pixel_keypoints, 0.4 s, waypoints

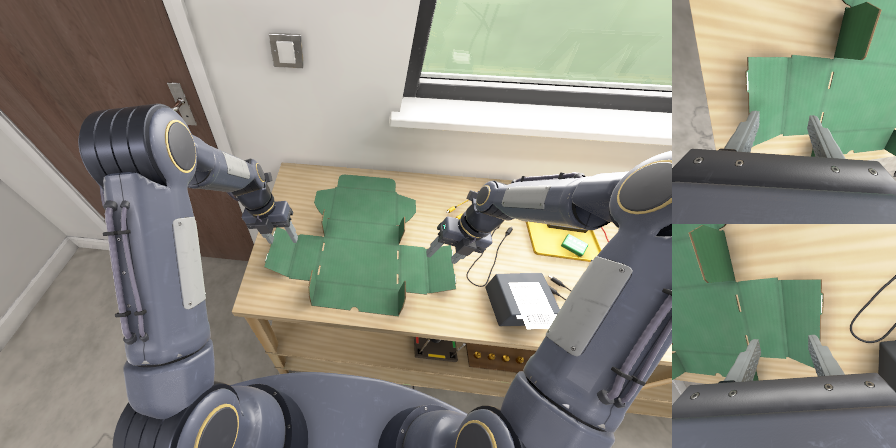R 276 80 796, -24 57 78, 96 25 11, 60. L -145 38 832, 24 62 75, 96 -5 -26, 60. Base. Head 6 52. Camera 765, 0 -61 -79

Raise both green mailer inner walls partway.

R652528543604550524627565541 L407489553446524530423531544 B500500500 E500500
